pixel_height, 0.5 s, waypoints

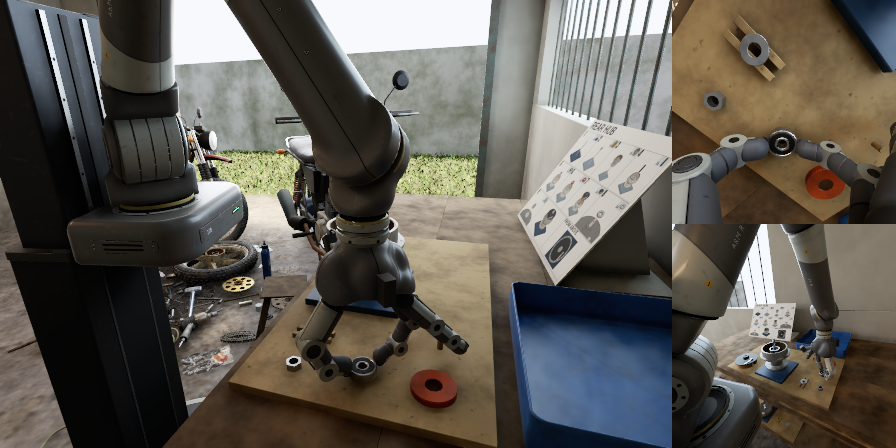R 25 337 413, 0 100 0, 93 0 38, 30, tips 0 -29 158, 30 125 157, 0 24 160, -30 125 157. Camera 361, -1 33 94, 100 3 0

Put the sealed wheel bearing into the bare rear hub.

R363363025500500500484t500504499i500489509m500496498r500492506
